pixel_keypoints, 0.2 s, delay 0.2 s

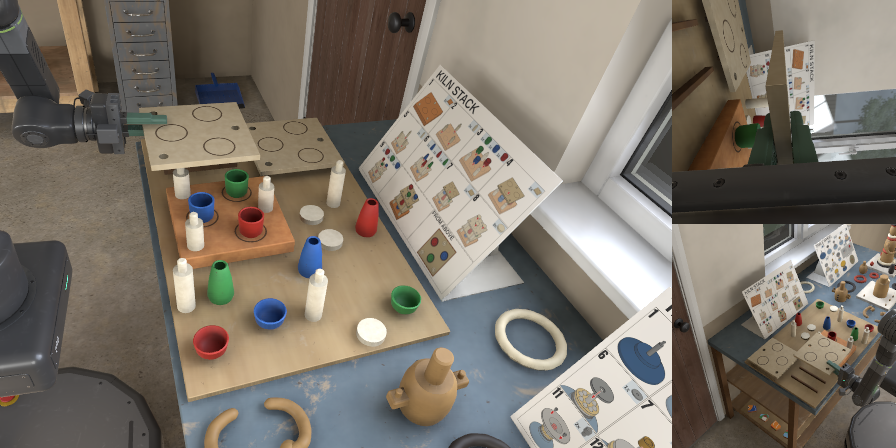R -349 -198 1031, 97 -4 25, 14 -73 -66, 12. Base. Camera 724, 13 -74 -66

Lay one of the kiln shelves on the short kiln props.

R275387449342392445342378452 B500500500
